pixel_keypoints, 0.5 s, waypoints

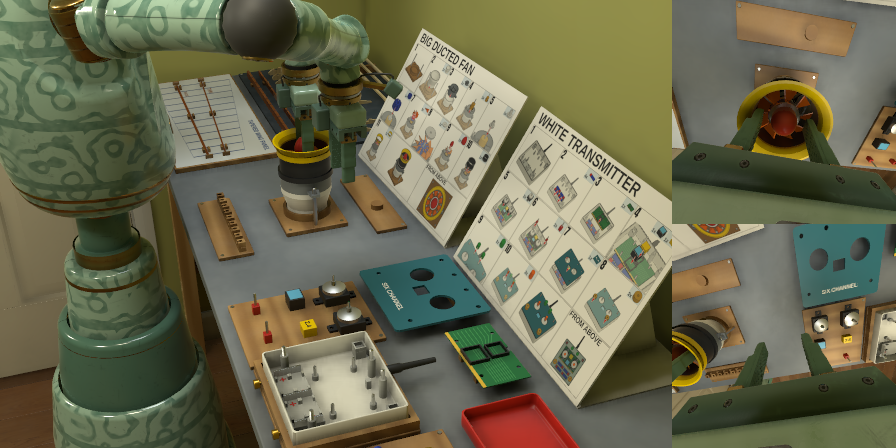R 11 -92 1508, 3 87 49, 31 46 -83, 48. L -58 -152 1706, 3 87 49, 21 47 -86, 56. Base. Camera 859, -3 -87 -49

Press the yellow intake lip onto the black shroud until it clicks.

R503312500499402500511428500 L464265493471370493463347493 B500500500
